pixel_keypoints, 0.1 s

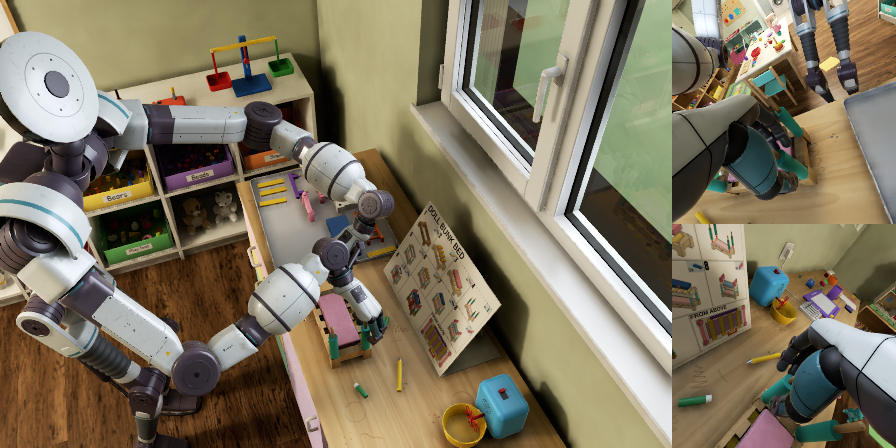R 85 286 1723, 5 70 71, 60 55 -58, 40, tips 22 28 153, 33 88 154, 9 89 154. L 14 140 1875, 4 71 70, 83 -42 37, 40, tips 22 -27 153, 34 -88 154, 9 -89 154. Base. Camera 1564, -5 -70 -71

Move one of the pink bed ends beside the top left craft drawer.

R529613500524643499535662501t499500500i500500500m500499500 L502527500511561499496573500t500500500i500500500m500500500 B500500500
